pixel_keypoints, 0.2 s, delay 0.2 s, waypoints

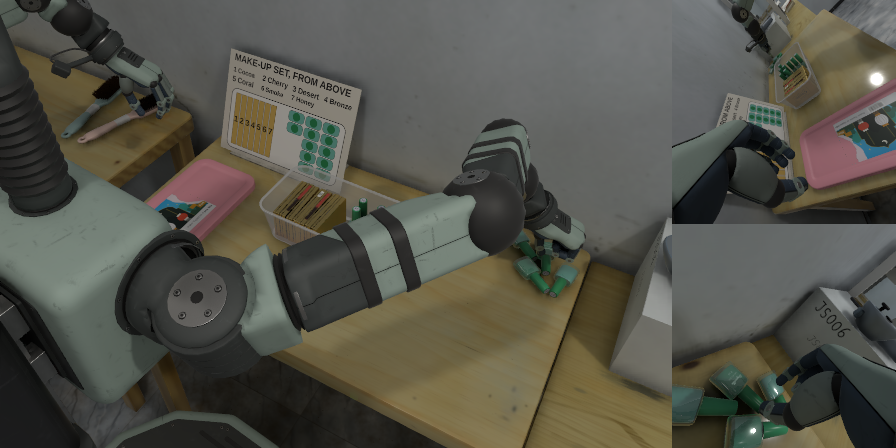R 364 47 992, 5 59 80, 97 16 -18, 13, tips 13 22 105, 13 58 105, 6 36 62, -8 34 55. L -339 -206 1081, 2 70 71, -99 -8 10, 23, tips 12 -22 104, 18 -57 105, 4 -57 106, -11 -57 102. Base. Camera 795, -1 -70 -71

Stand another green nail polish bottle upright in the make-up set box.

R732486511702548510725553510t500499500i501500500m500500501r499500499 L298242499302330499327332499t500501500i500500500m501499500r500501500 B500500500
